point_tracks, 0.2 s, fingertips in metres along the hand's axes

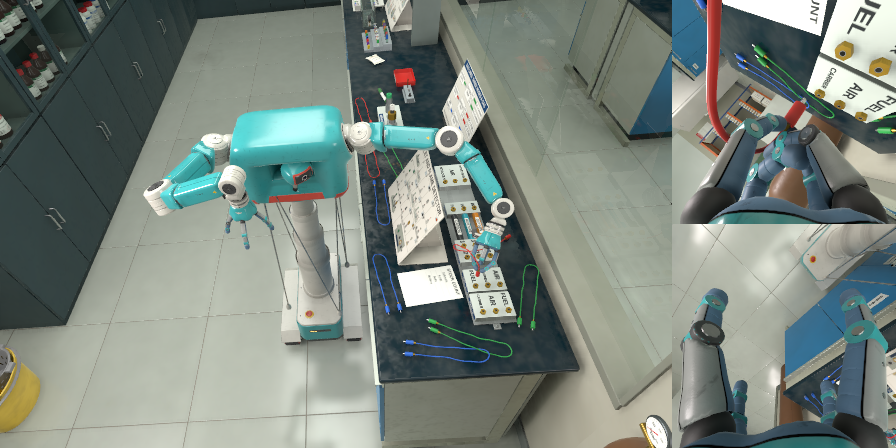R -283 16 1419, 8 66 74, 100 -8 -5, 126, tips 0 -73 123, 72 0 123, 0 72 123, -72 0 123. L 481 148 1459, -34 94 6, 39 8 92, 0, tips 0 -15 98, 6 0 123, 0 15 77, -10 0 123. Base. Camera 2226, -8 -66 -74
0: (239.5, 202.3, 1.330)
1: (226.6, 229.6, 1.422)
2: (270.6, 226.2, 1.416)
3 thumb: (0.000, -0.073, 0.123)
4 index: (0.072, 0.000, 0.123)
5 middle: (0.000, 0.072, 0.123)
6 ring: (-0.072, 0.000, 0.123)
10: (491.0, 233.8, 1.451)
11: (478.2, 267.0, 1.468)
12: (477.7, 267.1, 1.450)
13 thumb: (0.000, -0.015, 0.098)
14 index: (0.006, 0.000, 0.123)
15 middle: (0.000, 0.015, 0.077)
16 ring: (-0.010, 0.000, 0.123)
base: (0.000, 0.000, 0.000)

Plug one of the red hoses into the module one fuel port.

0: (239.4, 202.4, 1.330)
1: (226.6, 229.7, 1.422)
2: (270.6, 226.3, 1.416)
10: (490.6, 238.0, 1.476)
11: (478.0, 270.7, 1.493)
12: (477.5, 270.8, 1.475)
13 thumb: (0.000, -0.023, 0.085)
14 index: (-0.004, 0.000, 0.118)
15 middle: (0.000, 0.017, 0.079)
16 ring: (-0.001, 0.000, 0.118)
